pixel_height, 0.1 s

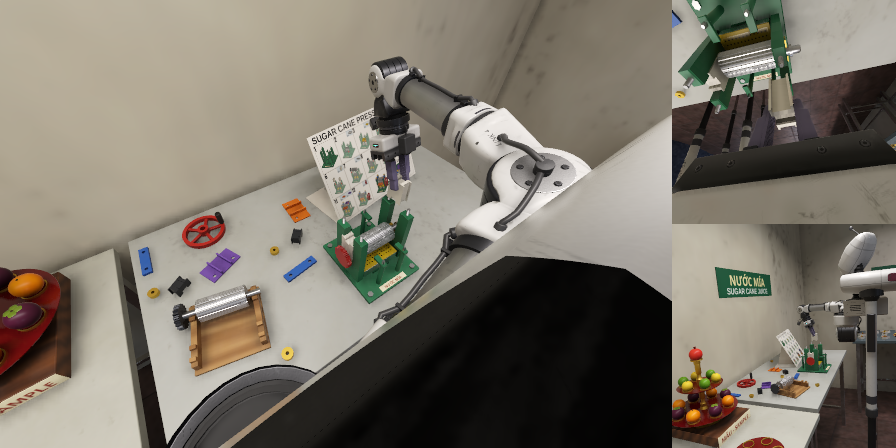R 153 399 484, 22 92 -32, 81 1 58, 27. Base. Head -34 49. Camera 659, 0 75 66, 100 0 0

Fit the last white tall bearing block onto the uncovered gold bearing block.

R402183258500503500473 B500500500
